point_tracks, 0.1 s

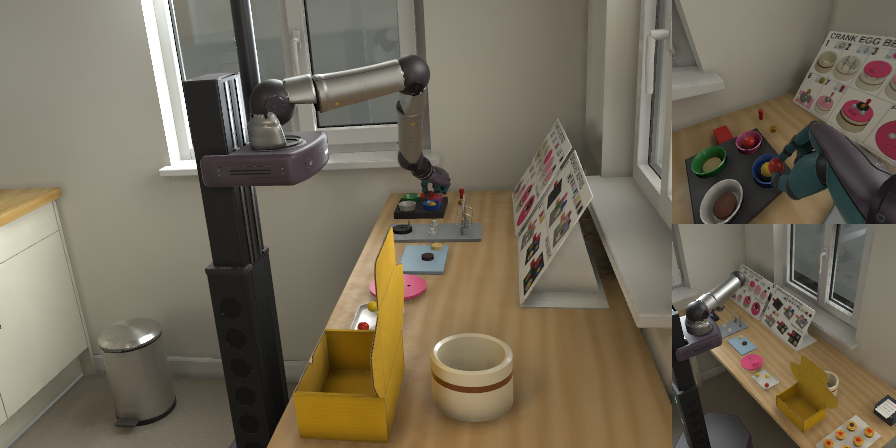R 313 -103 2161, -3 65 76, 93 -26 26, 8, tips 15 29 125, 16 62 126, 6 44 68, -10 41 61, -21 40 55. Base. Camera 719, -10 -94 -32
0: (436.7, 164.9, 2.070)
1: (427.2, 192.3, 2.157)
2: (435.0, 190.1, 2.165)
3: (0.015, 0.029, 0.125)
4: (0.016, 0.062, 0.126)
5: (0.006, 0.044, 0.068)
6: (-0.010, 0.041, 0.061)
7: (-0.021, 0.040, 0.055)
base: (0.000, 0.000, 0.000)

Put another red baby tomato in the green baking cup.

0: (430.5, 158.3, 2.099)
1: (424.7, 188.9, 2.175)
2: (429.7, 186.8, 2.183)
3: (0.016, 0.035, 0.123)
4: (0.017, 0.056, 0.125)
